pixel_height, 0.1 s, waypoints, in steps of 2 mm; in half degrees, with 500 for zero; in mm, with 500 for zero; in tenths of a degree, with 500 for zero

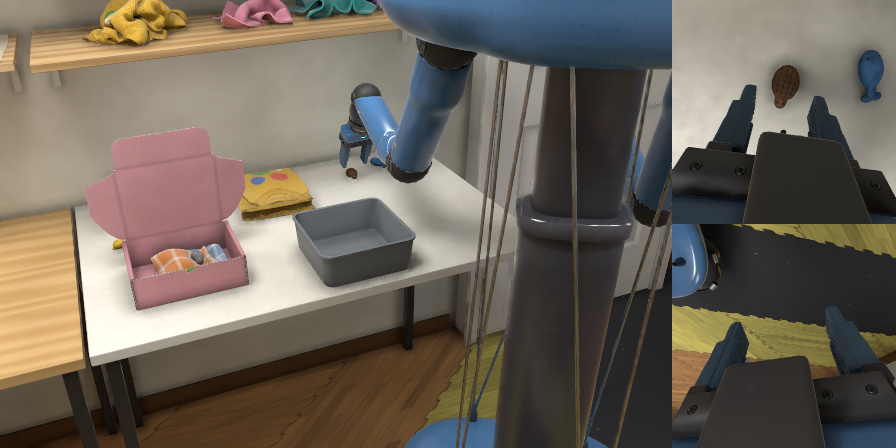R 669 841 1523, 0 100 0, 18 0 98, 81. L 28 747 1748, -15 93 35, 91 0 41, 54. Base. Camera 1584, -1 48 88, 100 3 0

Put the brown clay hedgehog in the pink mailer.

R602219372502500500500 L352161413499499500500
